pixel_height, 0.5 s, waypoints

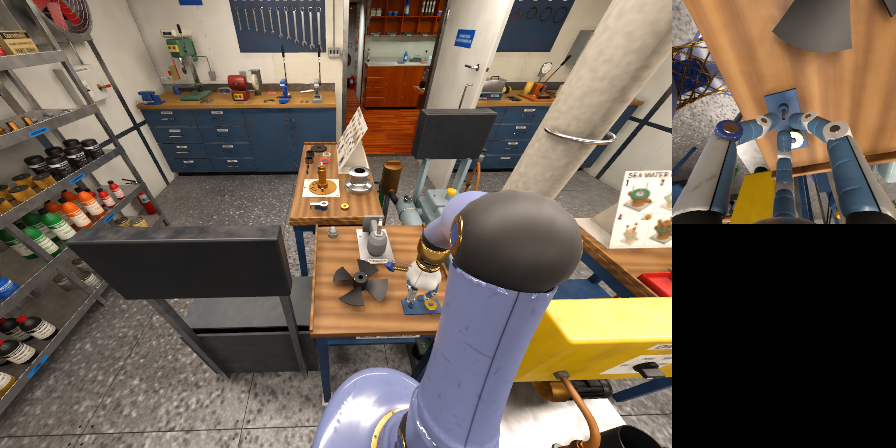R 236 620 382, 0 100 -1, 69 0 73, 14, tips 0 -15 147, 13 8 147, -13 8 147. Base. Camera 683, 0 66 76, 100 0 0

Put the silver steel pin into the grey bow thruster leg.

R412299043500500500501i499500500m501500500 B500500500
